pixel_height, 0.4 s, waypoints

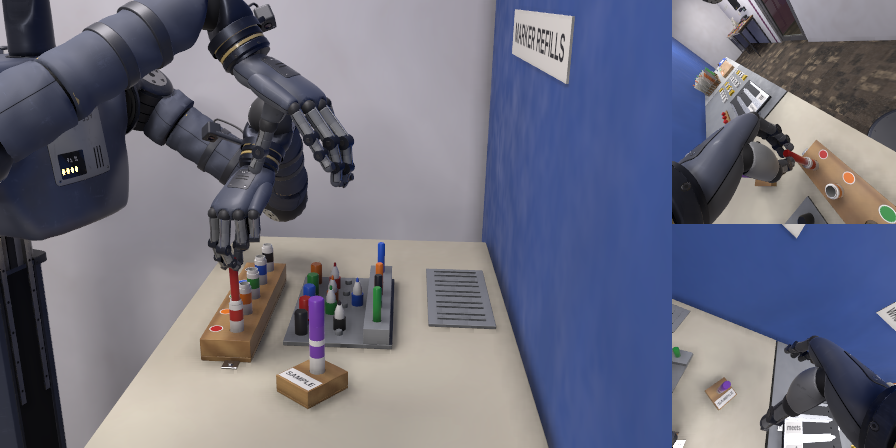R -45 194 820, 0 100 0, 92 0 -39, 96, tips 15 -12 123, 21 106 124, 4 106 125, -13 107 122, -28 104 102. L -152 366 976, 0 100 -1, 41 1 91, 5, tips 15 -36 124, 24 -57 125, 6 -55 126, -10 -41 60, -21 -40 54. Base. Camera 517, 0 31 95, 100 1 0

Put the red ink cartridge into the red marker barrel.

R298168324 L235287105495500501495t502496499i500503499m500503499r500499499l500500499 B500500500
